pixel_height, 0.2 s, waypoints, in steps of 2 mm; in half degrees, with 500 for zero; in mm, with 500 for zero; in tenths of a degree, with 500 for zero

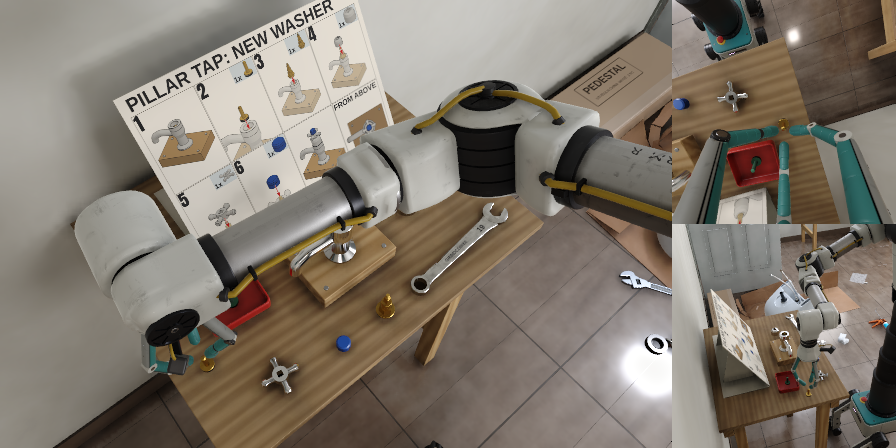R -194 724 251, 0 100 -1, -99 0 17, 19, tips 0 -16 199, 14 8 199, -14 8 199. Base. Camera 1633, 0 85 53, 100 0 0

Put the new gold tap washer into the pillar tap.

R198351451500500500499t500501500i499500500m500499500 B500500500
